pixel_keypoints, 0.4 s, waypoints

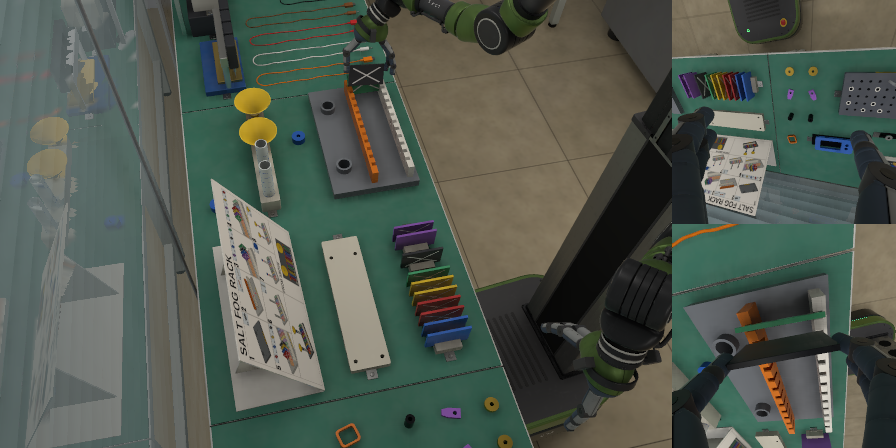R 88 -433 1703, -5 70 71, 100 -3 9, 101, tips 0 -57 145, 12 53 147, -12 69 147. L 356 235 960, -18 36 92, 5 93 -35, 126, tips 0 75 145, 12 -74 147, -12 -74 147. Base. Camera 1299, 0 -56 -83

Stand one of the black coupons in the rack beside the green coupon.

R533208502511269502549268500t500516501i500475499 L769705500 B500500500
